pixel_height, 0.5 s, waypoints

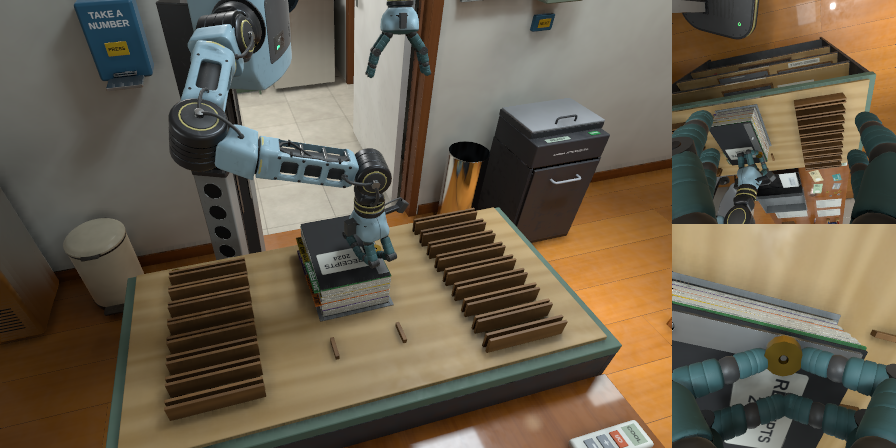R 57 666 667, 0 100 -1, 49 -1 -87, 17, tips 19 -17 107, 19 17 108, -19 5 104, -19 -5 104. L 140 396 1025, 1 97 -23, 100 0 6, 112, tips 19 66 131, 19 -66 131, -19 -66 131, -19 66 131. Base. Camera 768, -1 65 76, 100 2 0

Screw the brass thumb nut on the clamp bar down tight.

R365256101500525500485t500515488i500478480m500487488r500513488 L397069372 B500500500
